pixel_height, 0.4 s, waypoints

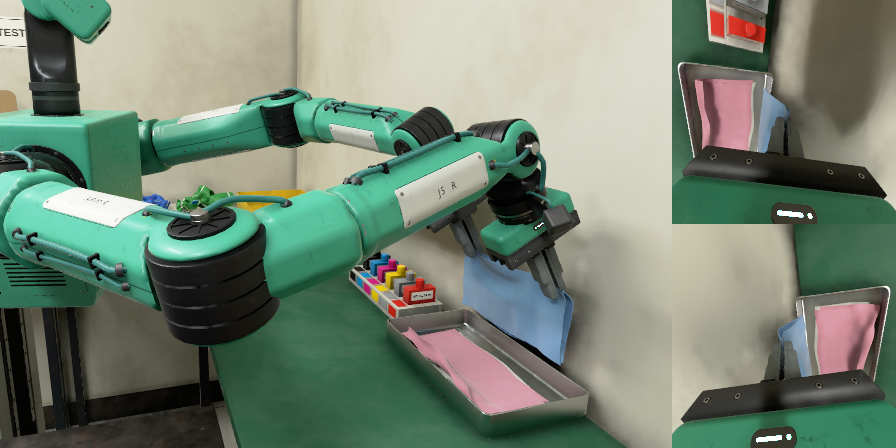R 293 257 694, 47 87 16, -82 50 -29, 3. L 228 259 872, 47 87 18, 82 -50 29, 3. Base. Camera 428, 1 25 97, 100 -2 0

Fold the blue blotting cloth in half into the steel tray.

R552288166500500499499 L472249165500500499498 B500500500
